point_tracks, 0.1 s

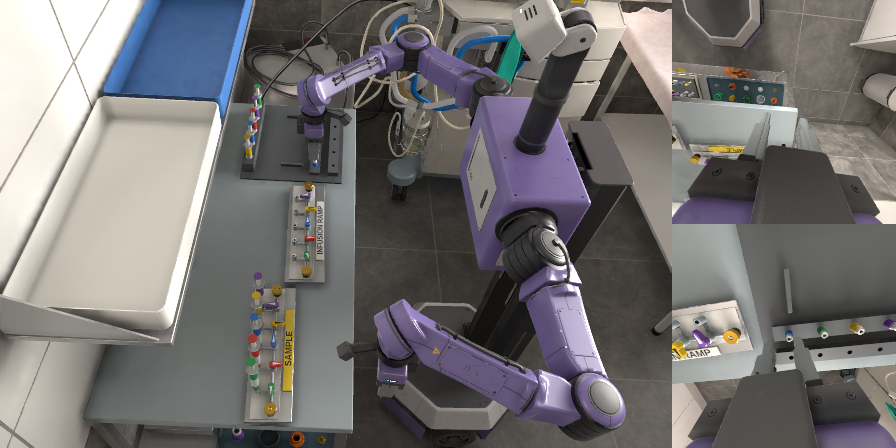R -64 -208 1553, -4 63 77, -4 -77 63, 28. L 98 301 1045, -4 63 78, -12 77 -63, 38. Camera 1159, 4 -63 -78
0: (313.0, 117.9, 1.460)
1: (312.8, 156.4, 1.538)
2: (312.5, 144.8, 1.569)
10: (393.4, 351.0, 0.952)
11: (384.5, 393.2, 1.027)
12: (386.4, 364.6, 1.064)

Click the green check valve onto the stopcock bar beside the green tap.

0: (315.2, 107.1, 1.499)
1: (314.5, 145.2, 1.577)
2: (315.2, 134.0, 1.607)
10: (393.4, 351.3, 0.952)
11: (384.5, 393.4, 1.027)
12: (386.4, 364.8, 1.064)
